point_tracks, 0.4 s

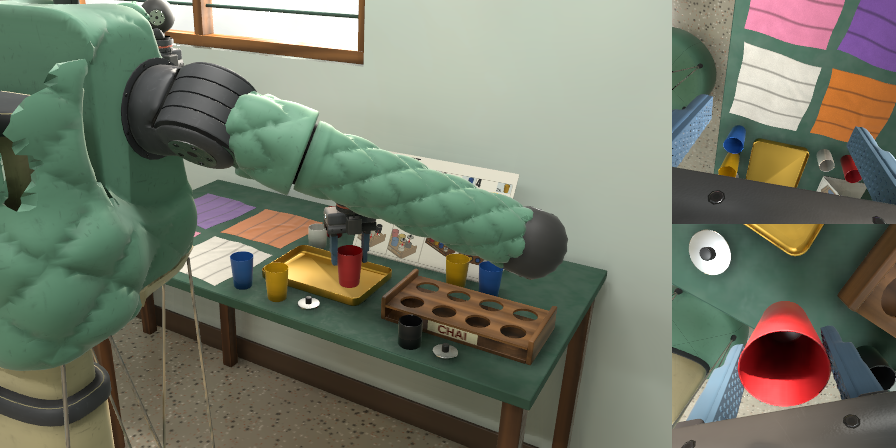R 31 78 1581, -1 92 39, 97 -8 21, 59. L -455 -337 1836, 0 92 39, 51 -33 79, 110. Base. Camera 1626, 1 -92 -39
0: (349.2, 208.2, 1.535)
1: (331.5, 258.4, 1.573)
2: (365.0, 255.3, 1.590)
10: (159.5, 50.2, 1.789)
11: (180.8, 91.7, 1.887)
12: (146.1, 100.9, 1.784)
base: (0.000, 0.000, 0.000)

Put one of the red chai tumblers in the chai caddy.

0: (387.0, 205.5, 1.539)
1: (369.4, 255.6, 1.578)
2: (400.3, 252.8, 1.594)
10: (159.9, 50.1, 1.789)
11: (181.1, 91.6, 1.887)
12: (146.5, 100.8, 1.784)
